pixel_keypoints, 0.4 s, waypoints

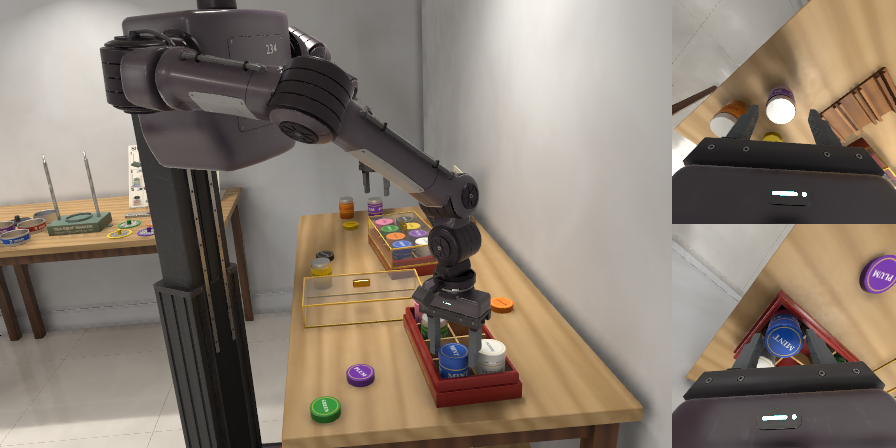R 206 223 930, 7 94 33, -77 -16 62, 63. L 141 -114 1847, 7 94 33, 76 16 -62, 72. Base. Camera 613, -7 -94 -33

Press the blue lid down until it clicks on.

R616585495 L538399500 B500500500
